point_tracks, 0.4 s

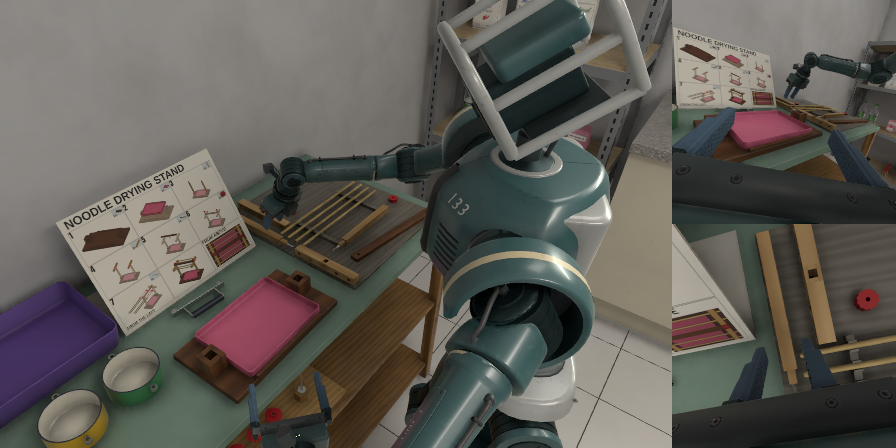R -175 -10 1435, -33 57 76, 61 -48 63, 40. L -93 298 949, -23 -68 70, 97 -12 20, 110. Base. Camera 932, -1 -80 -60
0: (282.9, 193.3, 1.344)
1: (264.4, 224.8, 1.416)
2: (279.3, 214.5, 1.453)
10: (295.8, 449.5, 0.865)
11: (318.9, 378.8, 0.962)
12: (248.8, 391.9, 0.936)
base: (0.000, 0.000, 0.000)

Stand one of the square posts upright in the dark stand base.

0: (279.0, 202.4, 1.373)
1: (261.1, 232.8, 1.445)
2: (275.8, 222.5, 1.483)
10: (295.8, 449.4, 0.865)
11: (318.9, 378.7, 0.962)
12: (248.8, 391.8, 0.936)
